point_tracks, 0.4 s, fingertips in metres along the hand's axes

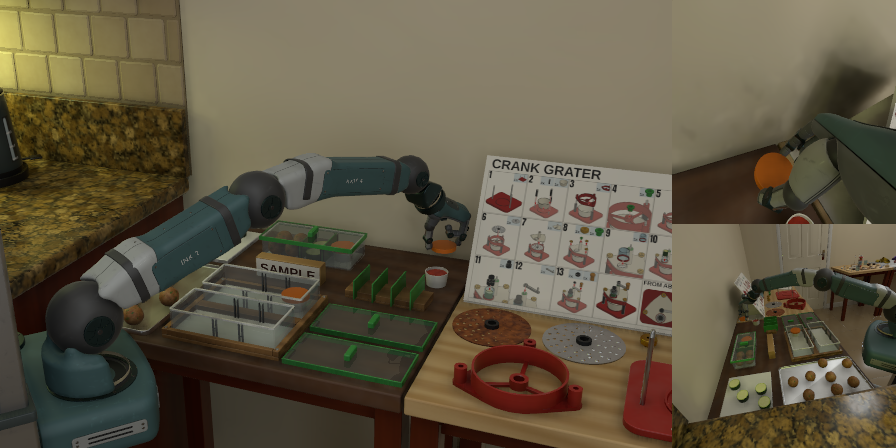R 235 39 1846, -7 76 64, 96 -11 24, 34, tips 15 11 125, 15 78 126, 6 44 70. Base. Camera 797, -1 -93 -38
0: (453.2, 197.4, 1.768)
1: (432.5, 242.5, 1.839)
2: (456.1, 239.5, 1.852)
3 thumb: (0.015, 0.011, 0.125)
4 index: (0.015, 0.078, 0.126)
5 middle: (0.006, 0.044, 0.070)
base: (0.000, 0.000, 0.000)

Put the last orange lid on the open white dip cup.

0: (447.4, 208.7, 1.696)
1: (430.8, 255.1, 1.769)
2: (449.1, 252.9, 1.777)
3 thumb: (0.016, 0.015, 0.125)
4 index: (0.015, 0.074, 0.126)
